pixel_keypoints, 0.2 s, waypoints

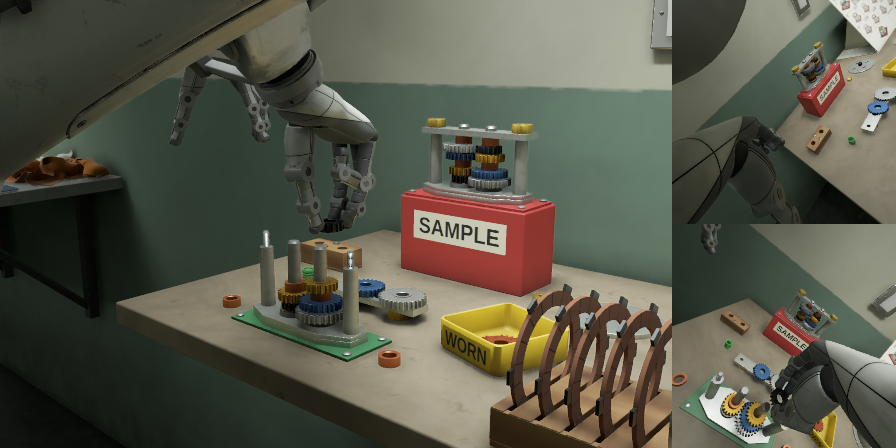R -8 -9 788, 2 97 23, 70 -17 70, 21, tips 16 32 134, 25 69 135, 7 70 135, -11 46 60. L -165 -126 1058, 1 97 22, -92 10 -38, 104, tips 9 10 133, 25 -112 135, 6 -113 135, -11 -113 131. Camera 303, -1 -97 -23

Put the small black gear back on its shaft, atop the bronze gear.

R480332502473506507491500495t500509498i499497499m500494498r500500500 L380237500341369500425363500
